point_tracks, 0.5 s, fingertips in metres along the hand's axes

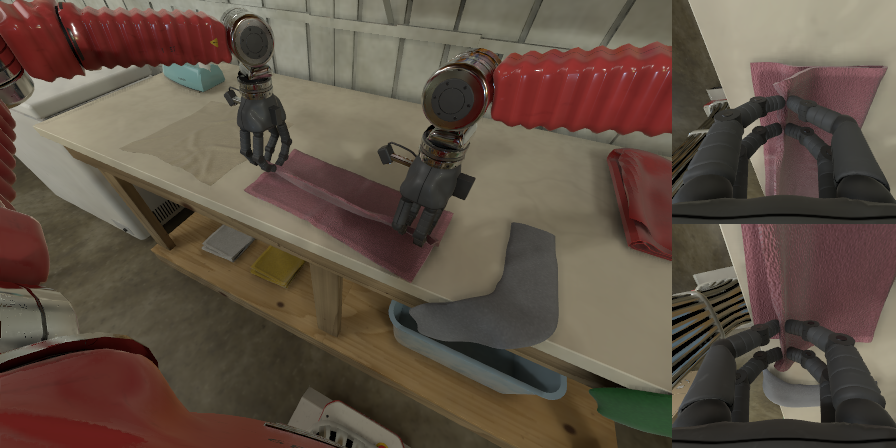R 137 11 481, -2 68 73, 58 -58 57, 1, tips 18 -9 143, 18 8 143, -18 9 143, -18 -8 143. L -147 -137 612, -2 69 73, 58 -59 57, 0, tips 18 9 144, 18 -7 143, -18 -9 143, -18 8 143. Camera 439, 0 -66 -75
0: (432.7, 173.5, 0.394)
1: (410.9, 233.1, 0.475)
2: (416.0, 226.0, 0.487)
3 thumb: (0.018, -0.009, 0.143)
4 index: (0.018, 0.008, 0.143)
5 middle: (-0.018, 0.009, 0.143)
6 ring: (-0.018, -0.008, 0.143)
10: (259.0, 108.2, 0.525)
11: (272.0, 159.5, 0.618)
12: (265.6, 163.6, 0.606)
13 thumb: (0.018, 0.009, 0.144)
14 index: (0.018, -0.007, 0.143)
15 middle: (-0.018, -0.009, 0.143)
16 ring: (-0.018, 0.008, 0.143)

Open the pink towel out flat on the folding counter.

0: (436.0, 163.4, 0.381)
1: (414.2, 225.0, 0.465)
2: (419.2, 218.0, 0.476)
3 thumb: (0.018, 0.016, 0.128)
4 index: (0.018, -0.025, 0.120)
5 middle: (-0.018, -0.026, 0.120)
6 ring: (-0.018, 0.026, 0.119)
10: (257.6, 98.3, 0.513)
11: (272.3, 151.3, 0.608)
12: (265.9, 155.6, 0.597)
13 thumb: (0.018, -0.016, 0.129)
14 index: (0.018, 0.027, 0.119)
15 middle: (-0.018, 0.027, 0.119)
16 ring: (-0.018, -0.028, 0.119)
